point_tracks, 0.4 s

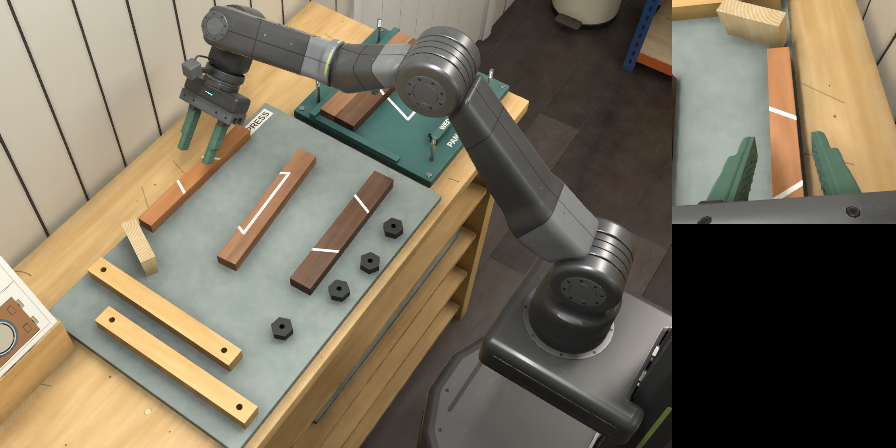R -244 -129 1444, -38 88 29, -82 -47 34, 45. Base. Camera 1175, 0 -59 -81
0: (219.1, 85.6, 1.409)
1: (209.9, 157.3, 1.432)
2: (181.6, 141.0, 1.455)
base: (0.000, 0.000, 0.000)

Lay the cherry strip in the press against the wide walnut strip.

0: (219.2, 109.1, 1.445)
1: (208.6, 178.8, 1.464)
2: (180.9, 162.5, 1.486)
